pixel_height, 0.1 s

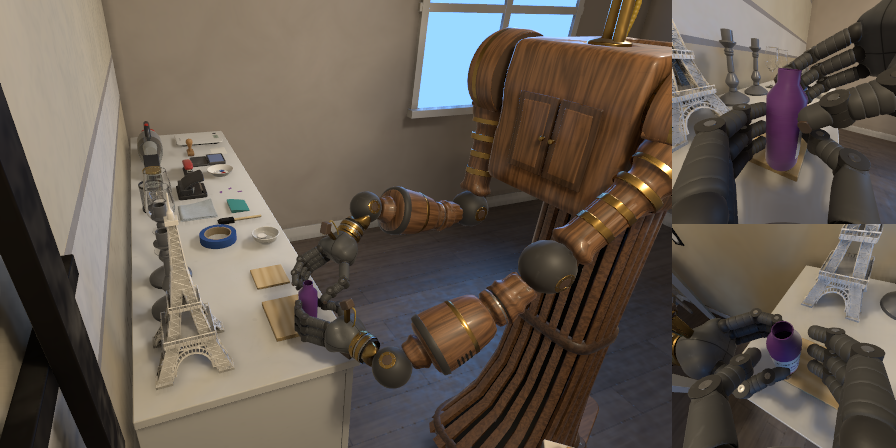R -30 589 794, -50 57 -65, -79 0 61, 53, tips 0 -36 145, 23 35 146, 0 35 146, -23 35 146. L -36 627 775, -70 0 71, 71 0 70, 35, tips 0 27 145, 23 -26 146, 0 -26 146, -23 -26 146. Camera 707, 2 47 88, 100 -3 0

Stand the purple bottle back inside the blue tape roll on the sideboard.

R310292113500500500503t500498501i500501500m500500500r500500500 L309307081500500500485t500471488i500515495m500515496r500515496
